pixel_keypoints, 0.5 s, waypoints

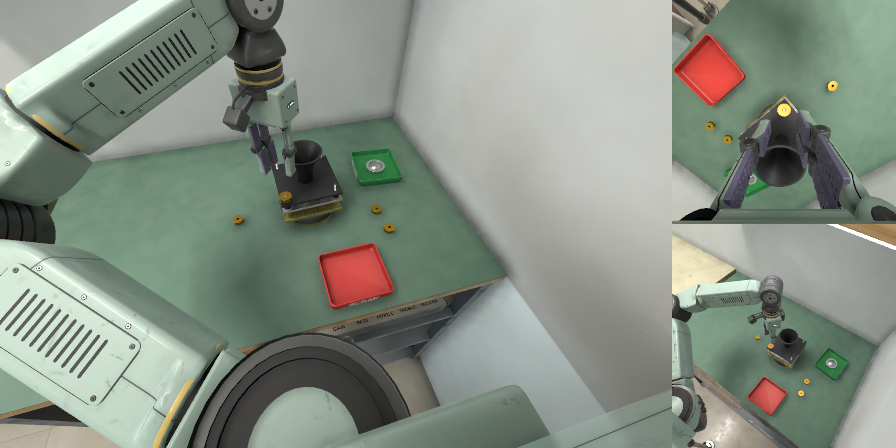R -105 -113 499, 0 62 79, -92 -31 24, 33. Base. Head -15 52. Camera 520, 0 -62 -79

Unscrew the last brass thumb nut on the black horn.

R437378635460456615437447610 B500500500
